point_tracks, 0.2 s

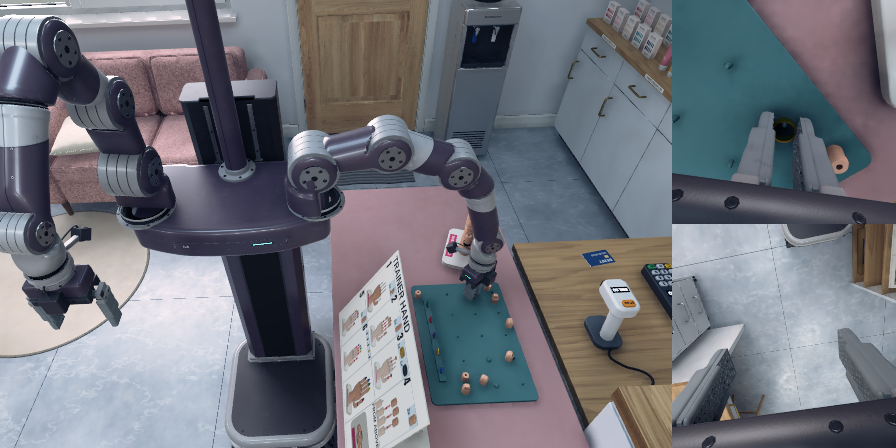R -452 170 834, 3 71 70, 100 -5 1, 94. L 391 195 1324, 2 71 70, 76 -47 45, 21. Base. Camera 1105, -3 -71 -70
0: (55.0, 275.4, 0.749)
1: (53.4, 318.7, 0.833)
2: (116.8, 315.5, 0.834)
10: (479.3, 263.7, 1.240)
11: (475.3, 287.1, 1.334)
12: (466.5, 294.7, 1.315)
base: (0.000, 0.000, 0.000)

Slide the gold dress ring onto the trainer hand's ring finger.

0: (54.8, 275.3, 0.749)
1: (53.3, 318.7, 0.833)
2: (116.6, 315.4, 0.834)
10: (481.8, 255.9, 1.218)
11: (475.4, 282.1, 1.307)
12: (471.0, 285.9, 1.298)
